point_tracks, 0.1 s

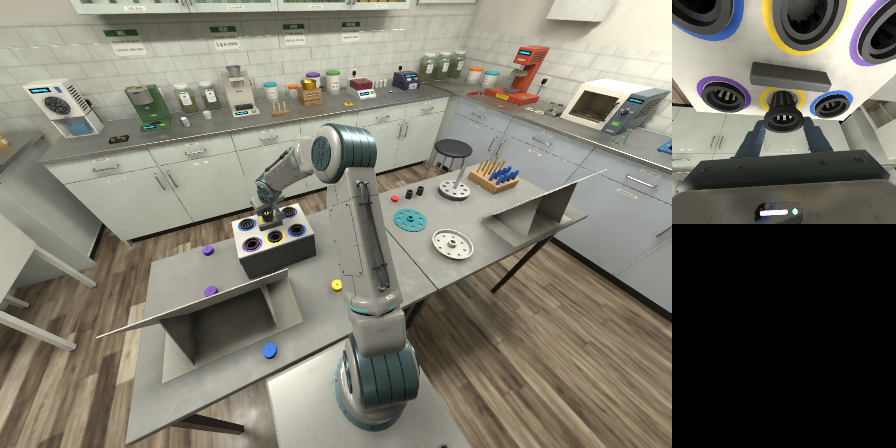R -276 -57 882, -34 31 89, -77 45 -46, 54. Base. Camera 1624, 0 -71 -71
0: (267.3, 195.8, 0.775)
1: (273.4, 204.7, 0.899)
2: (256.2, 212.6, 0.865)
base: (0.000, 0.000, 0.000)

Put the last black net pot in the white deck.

0: (268.8, 200.3, 0.790)
1: (273.7, 208.8, 0.911)
2: (258.7, 215.9, 0.881)
